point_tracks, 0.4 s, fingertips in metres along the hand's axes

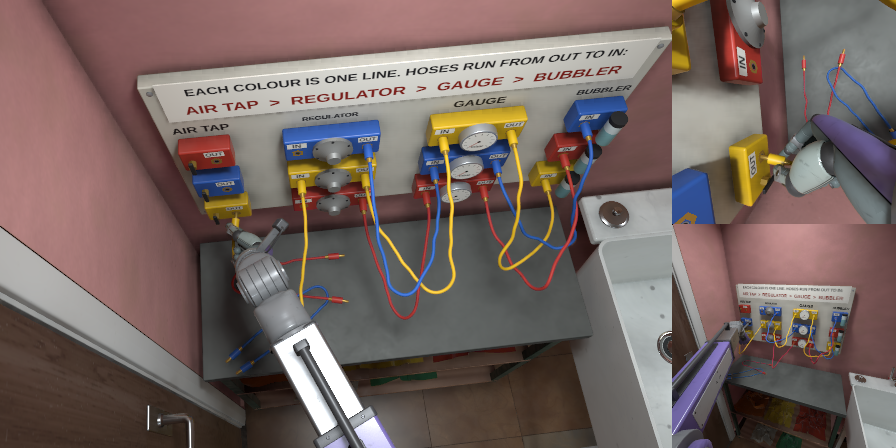R -196 10 1131, -67 -53 52, 40 32 86, 0, tips 14 41 121, 15 65 123, 7 33 70, -8 29 64, -17 31 56. Base. Camera 1277, 0 -40 -92
0: (271.6, 263.4, 1.069)
1: (230.0, 226.4, 1.122)
2: (235.8, 229.7, 1.139)
3 thumb: (0.014, 0.041, 0.121)
4 index: (0.015, 0.065, 0.123)
5 middle: (0.007, 0.033, 0.070)
6 ring: (-0.008, 0.029, 0.064)
7 little: (-0.017, 0.031, 0.056)
base: (0.000, 0.000, 0.000)

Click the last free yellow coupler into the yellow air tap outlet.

0: (271.7, 262.0, 1.070)
1: (230.2, 225.0, 1.123)
2: (236.0, 228.4, 1.140)
3 thumb: (0.017, 0.055, 0.115)
4 index: (0.017, 0.049, 0.119)
5 middle: (0.007, 0.032, 0.070)
6 ring: (-0.008, 0.028, 0.063)
7 little: (-0.017, 0.031, 0.057)
